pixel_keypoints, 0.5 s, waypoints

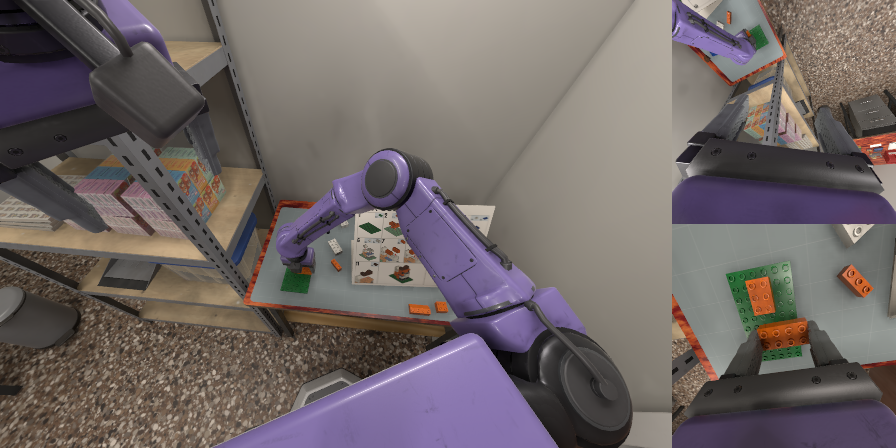R -114 150 773, 2 52 86, 99 8 -7, 62. L -168 -38 206, -22 45 87, -69 56 -47, 94. Base. Camera 757, 0 -63 -78

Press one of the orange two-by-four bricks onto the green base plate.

R454544536450563531471566532 L191199497 B500500500
